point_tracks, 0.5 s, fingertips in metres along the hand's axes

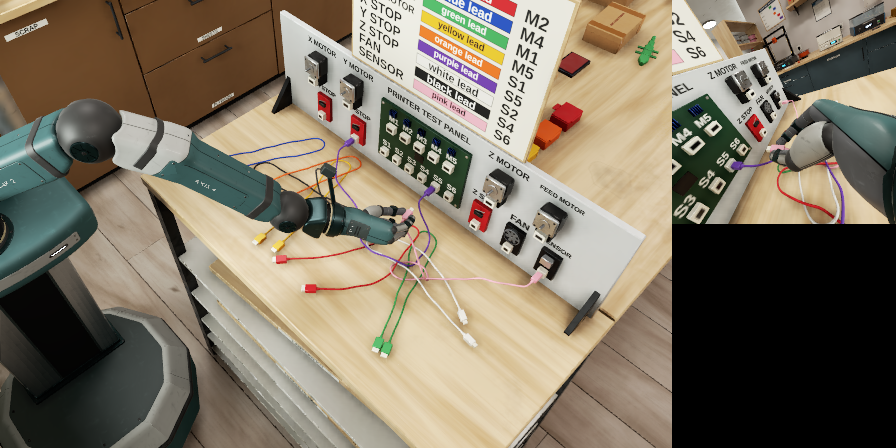R 135 -16 1177, 69 -24 68, 66 59 -46, 1, tips 16 36 124, 16 58 125, 6 44 65. Base. Camera 1009, -1 -62 -78
0: (363.3, 229.9, 1.096)
1: (400.2, 211.8, 1.182)
2: (407.7, 218.0, 1.172)
3 thumb: (0.016, 0.036, 0.124)
4 index: (0.016, 0.058, 0.125)
5 middle: (0.006, 0.044, 0.065)
base: (0.000, 0.000, 0.000)

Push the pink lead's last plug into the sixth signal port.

0: (369.0, 225.4, 1.096)
1: (405.3, 207.5, 1.182)
2: (412.6, 213.4, 1.173)
3 thumb: (0.016, 0.041, 0.123)
4 index: (0.016, 0.053, 0.124)
